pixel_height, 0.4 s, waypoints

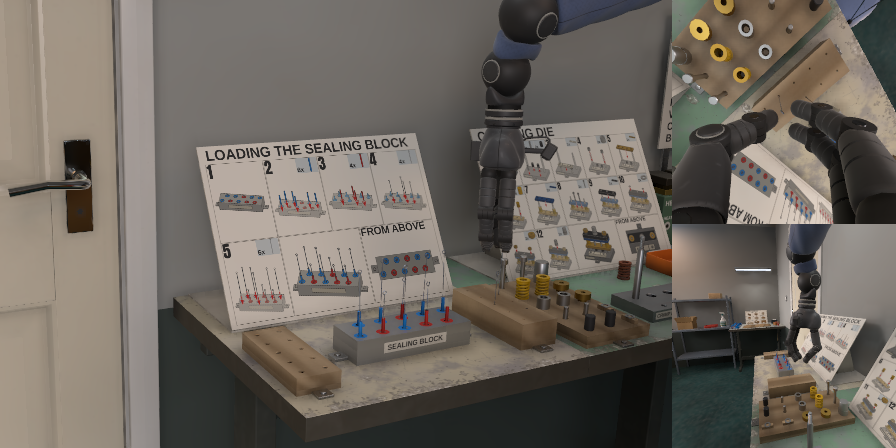R 275 419 1495, 1 99 -10, -27 -10 -96, 13, tips 0 -19 177, 15 17 178, -15 17 178. Base. Camera 559, 1 26 96, 100 -3 0

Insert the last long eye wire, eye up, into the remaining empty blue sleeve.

R497237137500500500487t500510500i500492500m500492500 B500500500
